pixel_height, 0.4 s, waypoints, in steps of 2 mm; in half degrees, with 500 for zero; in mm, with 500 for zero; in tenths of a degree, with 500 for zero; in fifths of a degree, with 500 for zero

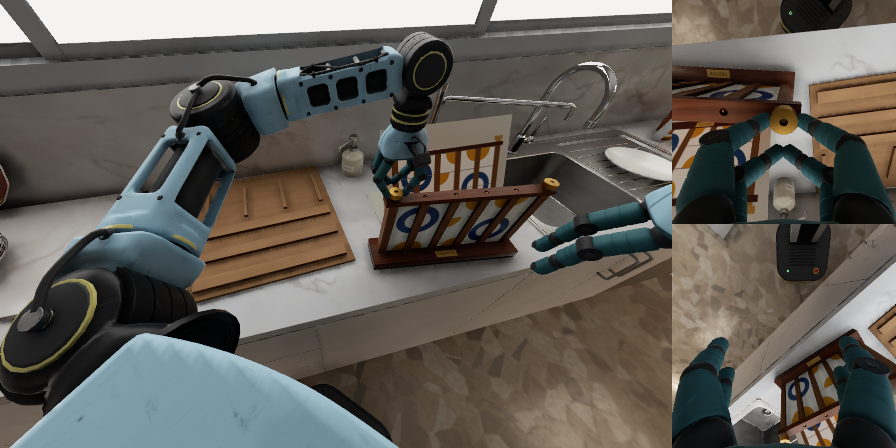R 305 228 118, 0 100 0, -85 0 52, 112, tips 19 -66 131, 19 66 131, -19 66 131, -19 -66 131. L 124 315 385, 1 100 -1, -99 0 -14, 23, tips 18 19 131, 19 -20 131, -19 -7 127, -19 6 126. Base. Head 32 49. Camera 1481, 0 75 66, 100 0 0

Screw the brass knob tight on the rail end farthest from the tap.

R614279627i500500500m500500500 L401187583501629500485t500487495i500519493m500506498r500494498 B500500500
